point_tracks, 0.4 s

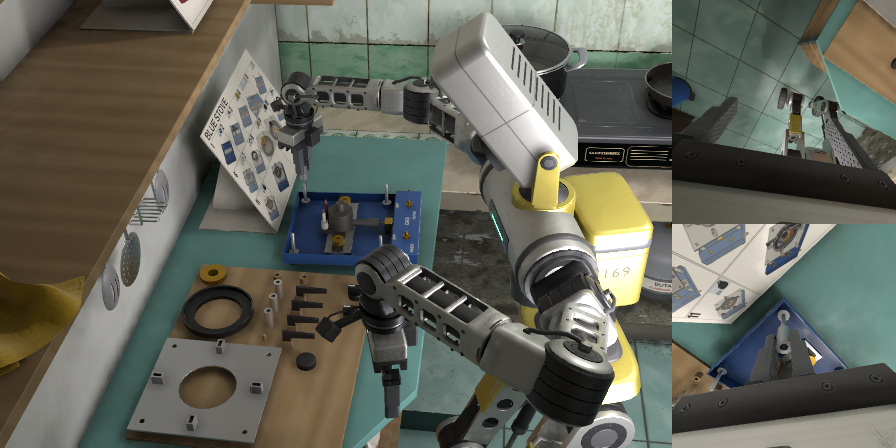R -77 -134 2176, 5 79 61, 59 -51 62, 16. L 74 230 1369, 5 79 61, -11 -60 79, 110. Base. Camera 1338, -5 -79 -61
0: (298.8, 122.1, 2.103)
1: (297.7, 169.6, 2.164)
2: (307.1, 162.3, 2.187)
10: (383.4, 319.0, 1.296)
11: (378.2, 347.1, 1.420)
12: (391.6, 411.5, 1.317)
base: (0.000, 0.000, 0.000)

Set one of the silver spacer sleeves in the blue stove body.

0: (299.0, 125.7, 2.107)
1: (298.6, 172.4, 2.171)
2: (306.5, 166.2, 2.190)
10: (383.5, 318.8, 1.296)
11: (378.3, 347.0, 1.420)
12: (391.7, 411.5, 1.317)
